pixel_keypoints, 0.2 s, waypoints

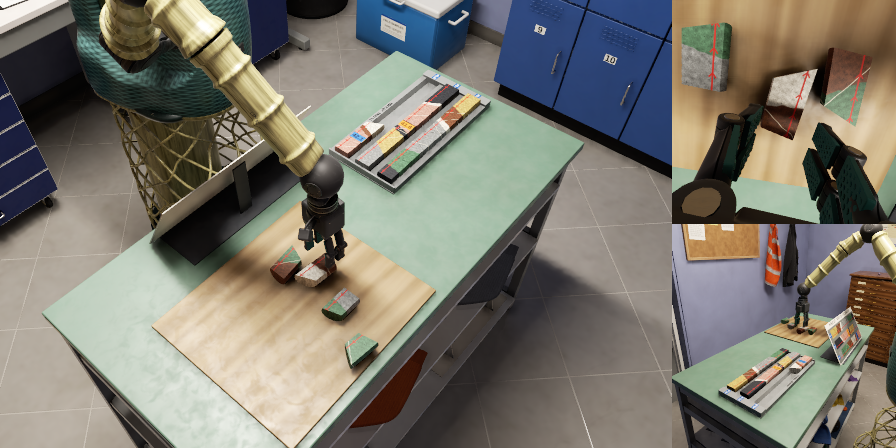R -26 54 1410, 1 63 77, -69 -56 46, 55. Base. Camera 1210, 0 -64 -77

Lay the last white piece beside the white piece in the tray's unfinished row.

R484490498497556498474527498 B500500500
